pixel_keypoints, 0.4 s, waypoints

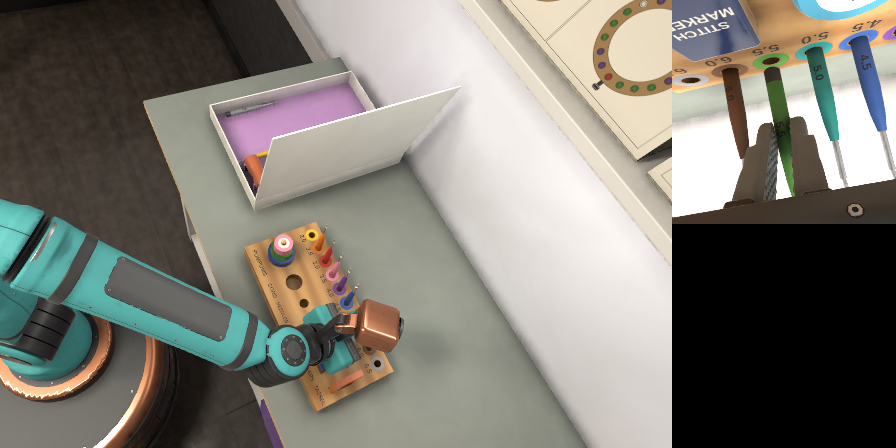R 55 197 903, 66 -4 75, -44 -83 34, 12. Camera 1743, 18 -46 -87

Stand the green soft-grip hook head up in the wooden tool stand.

R485674505531661505524642503
